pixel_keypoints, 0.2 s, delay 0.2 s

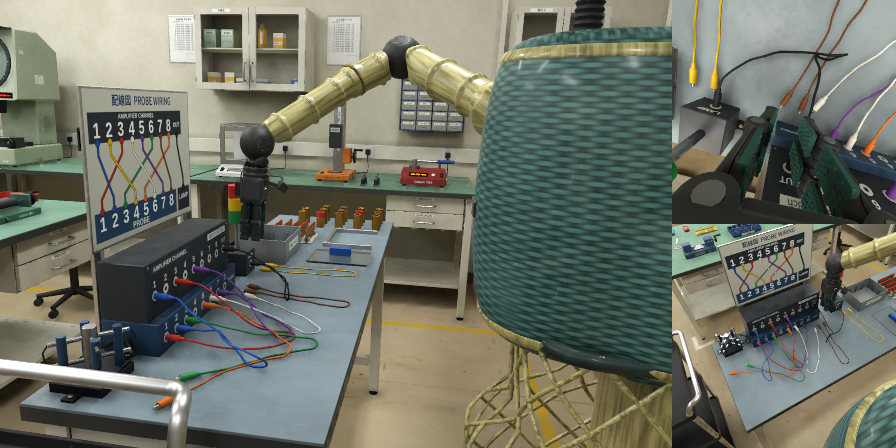R -219 20 1376, -9 97 22, -13 21 -97, 27. Base. Camera 492, 3 -97 -22

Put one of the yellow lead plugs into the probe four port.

R433435570433495568429501570 B500500500
